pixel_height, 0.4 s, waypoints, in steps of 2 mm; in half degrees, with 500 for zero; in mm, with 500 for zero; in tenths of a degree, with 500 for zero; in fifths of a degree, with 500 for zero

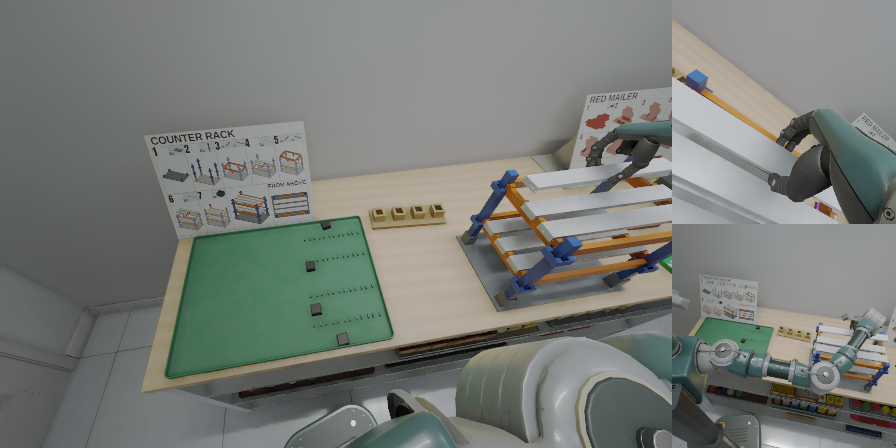R 575 370 444, 0 100 0, -16 0 99, 35, tips 14 21 124, 24 70 125, 6 71 125, -10 43 56, -22 42 51. Base. Head -26 51. Camera 1532, 0 78 63, 100 0 0

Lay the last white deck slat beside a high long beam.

R593172572500500499486t501515497i499493499m500493498r500500500l500500500 B500500500
